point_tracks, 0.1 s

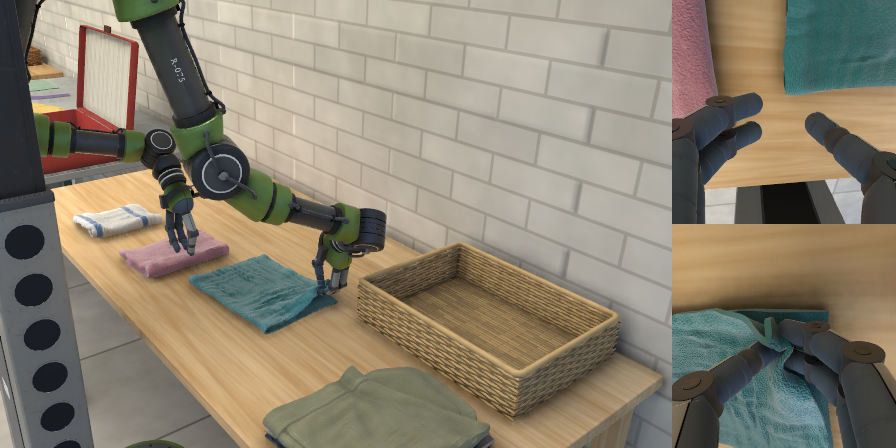R -25 143 1502, -21 77 60, 59 59 -55, 0, tips 0 -10 145, 12 4 146, -12 4 147. L -351 53 1550, 9 96 27, 62 16 -77, 31, tips 0 24 145, 12 -24 146, -12 -23 146. Base. Camera 777, 2 -91 -41
0: (335.1, 246.5, 1.430)
1: (321.5, 283.3, 1.507)
2: (326.6, 289.0, 1.496)
3: (0.000, -0.010, 0.145)
4: (0.012, 0.004, 0.146)
5: (-0.012, 0.004, 0.147)
10: (176.8, 195.8, 1.517)
11: (189.6, 247.6, 1.530)
12: (180.1, 243.6, 1.569)
13: (0.000, 0.024, 0.145)
14: (0.012, -0.024, 0.146)
15: (-0.012, -0.023, 0.146)
base: (0.000, 0.000, 0.000)

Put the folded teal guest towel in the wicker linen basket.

0: (335.2, 248.3, 1.432)
1: (321.5, 284.9, 1.510)
2: (326.6, 290.6, 1.499)
3: (0.000, 0.016, 0.130)
4: (0.012, -0.016, 0.135)
5: (-0.012, -0.018, 0.135)
10: (176.7, 195.8, 1.517)
11: (189.6, 247.6, 1.530)
12: (180.1, 243.6, 1.569)
13: (0.000, 0.025, 0.145)
14: (0.012, -0.023, 0.146)
